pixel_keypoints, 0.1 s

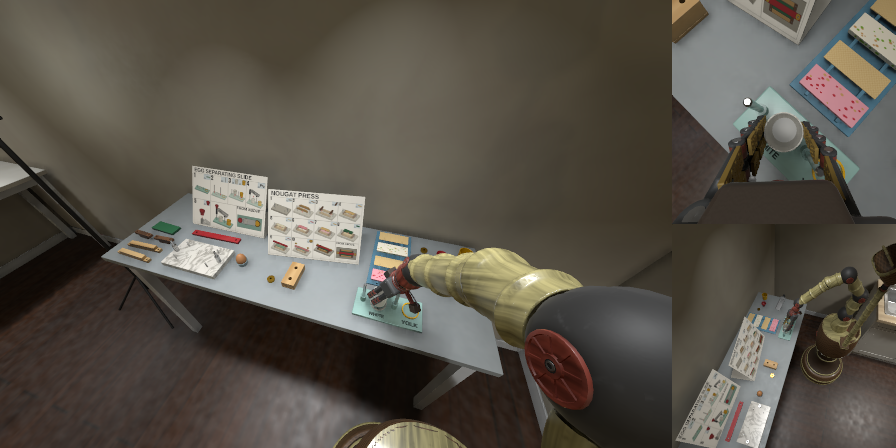R 161 251 805, -18 48 86, 87 -33 36, 55. Camera 806, 0 -74 -67

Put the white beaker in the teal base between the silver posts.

R557591506536609507551598502
